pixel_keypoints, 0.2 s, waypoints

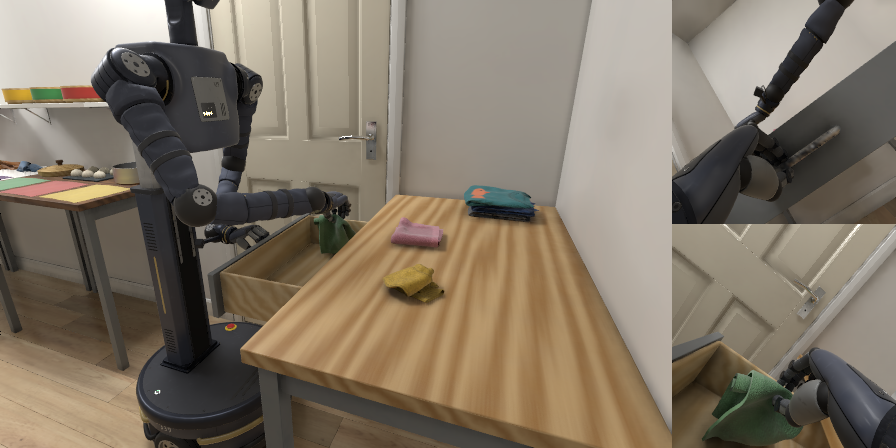R -4 -22 1223, 22 64 74, 30 -76 57, 9, tips 16 36 123, 21 60 125, 4 60 125, -13 55 122, -28 57 109. L -233 90 1194, 73 66 -18, -50 69 53, 0, tips 16 -42 122, 19 -56 124, 5 -55 124, -12 -55 121, -28 -58 109. Base. Camera 1172, -2 -95 -32

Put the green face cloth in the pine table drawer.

R487455490494497493496490489t500505498i499496498m500498499r500501500l500500500 L399502501423541501425535501t503475487i500515494m500505498r500504498l501502499 B500500500
